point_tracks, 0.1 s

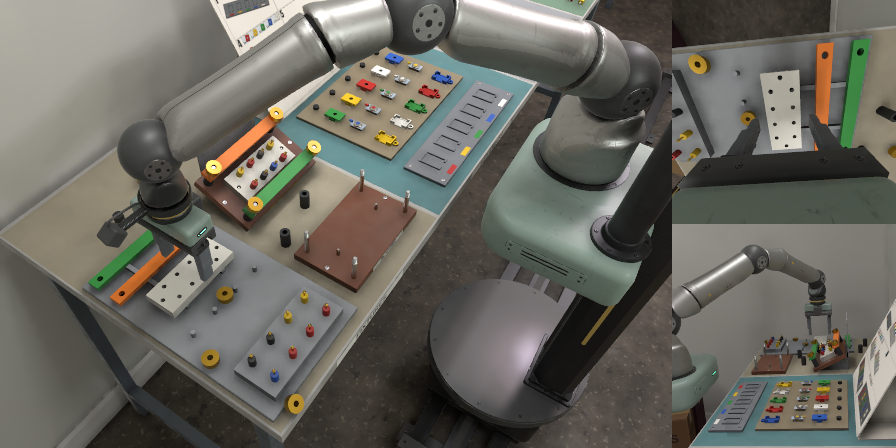R -229 55 847, -2 64 77, -83 -43 34, 70. Base. Camera 755, 2 -64 -77
0: (168.2, 206.6, 0.755)
1: (207.2, 272.4, 0.831)
2: (163.5, 245.5, 0.862)
base: (0.000, 0.000, 0.000)

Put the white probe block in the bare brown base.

0: (172.9, 218.5, 0.774)
1: (210.5, 281.8, 0.851)
2: (167.7, 255.1, 0.881)
